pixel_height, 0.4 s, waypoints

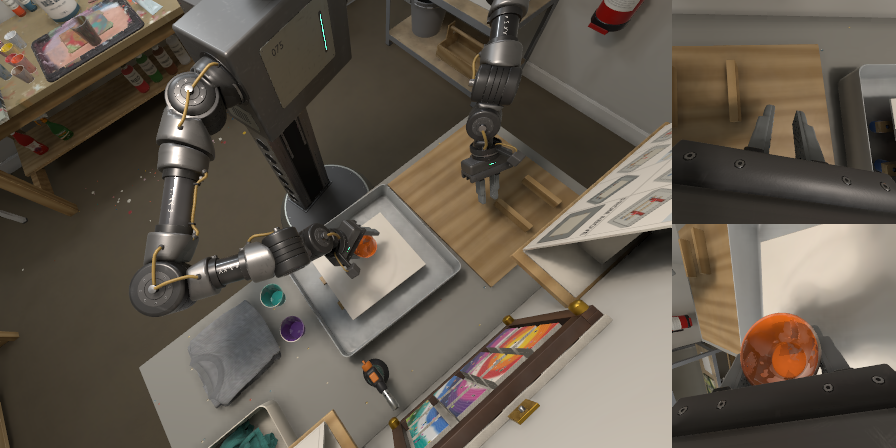R -20 784 255, 57 78 23, -51 56 -65, 60. L 303 770 367, 20 82 -54, -94 0 -35, 24. Base. Camera 915, -13 92 37, 99 14 0

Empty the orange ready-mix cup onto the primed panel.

R358260126473463488498 L487195145 B500500500
